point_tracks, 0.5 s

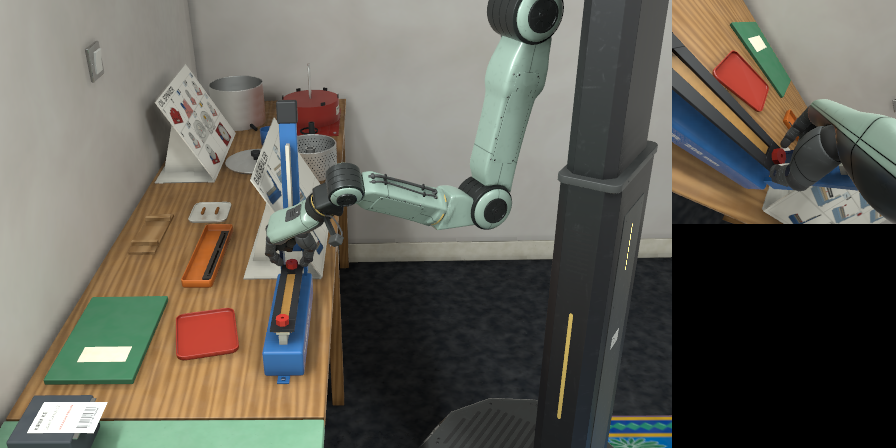R -99 80 1638, 4 64 76, -100 -3 8, 19, tips 19 29 148, 20 83 150, 8 52 89, -14 49 80. Base. Camera 941, -4 -89 -46
0: (285.6, 224.5, 1.546)
1: (299.3, 259.6, 1.636)
2: (281.6, 258.9, 1.639)
3: (0.019, 0.029, 0.148)
4: (0.020, 0.083, 0.150)
5: (0.008, 0.052, 0.089)
6: (-0.014, 0.049, 0.080)
base: (0.000, 0.000, 0.000)

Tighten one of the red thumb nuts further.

0: (298.0, 222.8, 1.554)
1: (299.0, 258.0, 1.647)
2: (282.7, 261.8, 1.631)
3: (0.019, 0.029, 0.149)
6: (-0.014, 0.049, 0.079)
